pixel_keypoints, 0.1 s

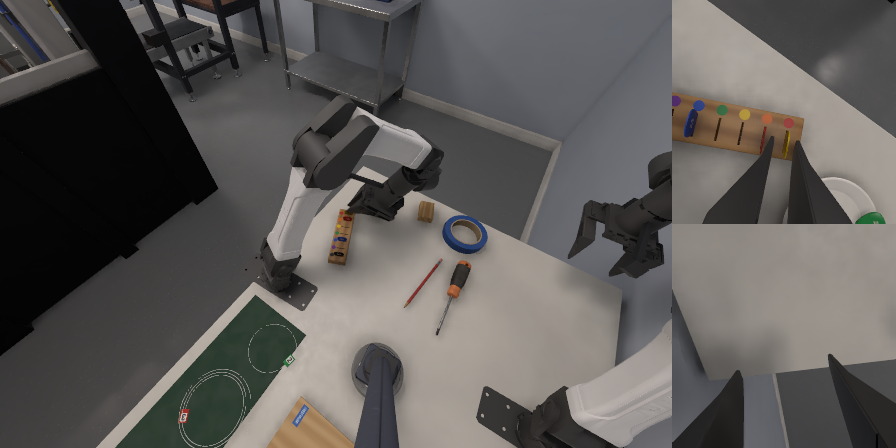R 541 83 562, 0 55 83, -85 -43 29, 75. L 40 -46 734, -47 43 77, 19 -81 56, 18. Camera 635, 0 -57 -82

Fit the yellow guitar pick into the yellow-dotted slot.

L539439508515466507512482507
